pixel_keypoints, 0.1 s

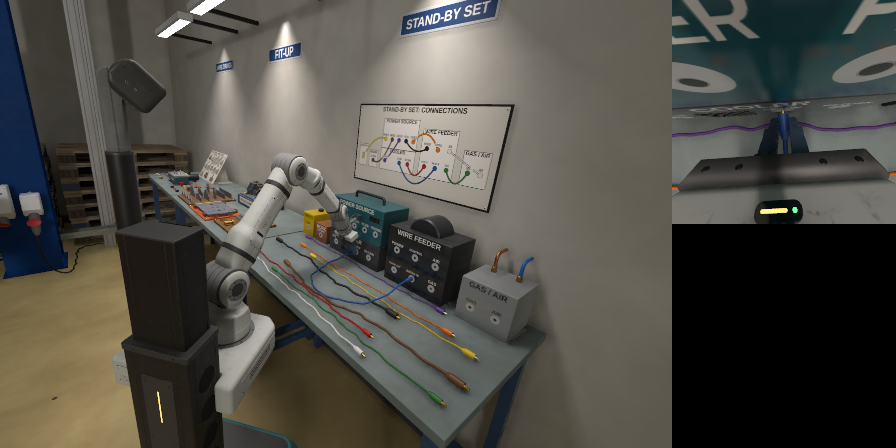R 78 126 1428, 30 77 56, 64 27 -72, 15. Base. Camera 616, 7 -95 -31

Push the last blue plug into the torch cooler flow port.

R510510504516537501519540508 B500500500
